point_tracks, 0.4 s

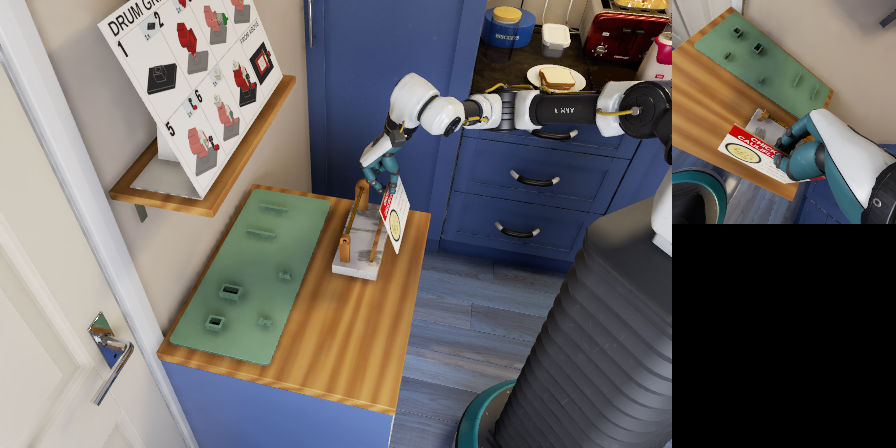R 112 -76 1132, 32 76 56, -90 7 42, 0, tips 15 38 124, 23 51 125, 8 51 125, -10 43 56, -22 42 51. Base. Camera 979, 0 -72 -70
0: (370.8, 141.3, 1.064)
1: (390.8, 187.8, 1.128)
2: (382.1, 188.7, 1.136)
3: (0.015, 0.038, 0.124)
4: (0.023, 0.051, 0.125)
5: (0.008, 0.051, 0.125)
6: (-0.010, 0.043, 0.056)
7: (-0.022, 0.042, 0.051)
base: (0.000, 0.000, 0.000)

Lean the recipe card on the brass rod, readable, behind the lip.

0: (341.6, 139.2, 1.132)
1: (364.0, 181.8, 1.196)
2: (356.1, 182.9, 1.205)
3: (0.017, 0.055, 0.118)
4: (0.021, 0.042, 0.122)
5: (0.006, 0.043, 0.120)
7: (-0.021, 0.041, 0.052)
